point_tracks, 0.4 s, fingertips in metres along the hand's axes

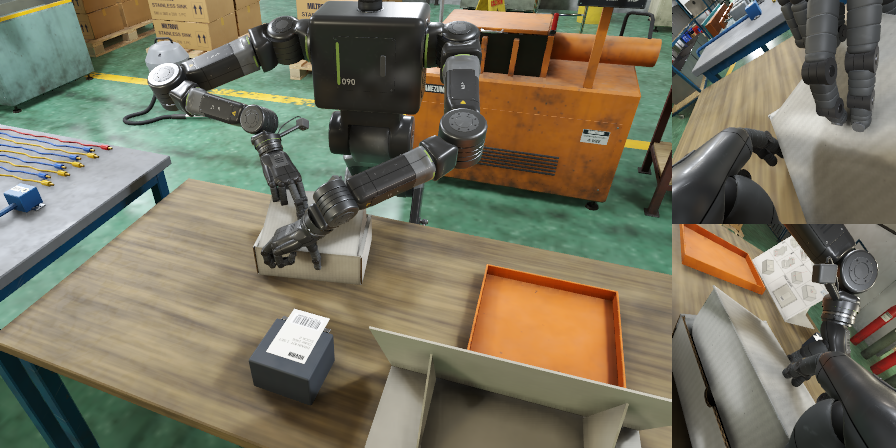R -99 -39 1186, 12 89 44, 44 35 -82, 96, tips 15 -8 124, 24 104 125, 6 102 125, -10 40 66, -21 39 60. L -91 86 1108, 5 74 67, 98 8 -16, 85, tips 15 3 124, 25 -96 125, 6 -97 125, -10 -40 66, -21 -39 60. Base. Camera 778, -4 -81 -59
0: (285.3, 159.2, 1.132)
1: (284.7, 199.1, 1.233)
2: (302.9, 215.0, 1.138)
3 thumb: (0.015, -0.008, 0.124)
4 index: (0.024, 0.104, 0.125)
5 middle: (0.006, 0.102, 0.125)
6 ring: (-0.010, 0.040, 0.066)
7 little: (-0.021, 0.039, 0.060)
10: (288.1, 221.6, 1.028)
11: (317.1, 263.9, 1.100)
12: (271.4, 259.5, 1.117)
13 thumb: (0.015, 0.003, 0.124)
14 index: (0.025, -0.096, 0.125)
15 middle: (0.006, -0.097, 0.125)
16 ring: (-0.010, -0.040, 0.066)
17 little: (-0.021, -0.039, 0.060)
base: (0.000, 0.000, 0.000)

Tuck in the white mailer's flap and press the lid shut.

0: (293.4, 159.2, 1.146)
1: (295.0, 197.3, 1.250)
2: (303.2, 216.1, 1.149)
3 thumb: (0.013, -0.012, 0.123)
4 index: (0.025, 0.100, 0.126)
5 middle: (0.006, 0.106, 0.125)
10: (287.2, 217.0, 1.020)
11: (316.6, 259.8, 1.092)
12: (270.1, 255.5, 1.108)
13 thumb: (0.014, 0.003, 0.125)
14 index: (0.026, -0.098, 0.125)
17 little: (-0.021, -0.040, 0.060)
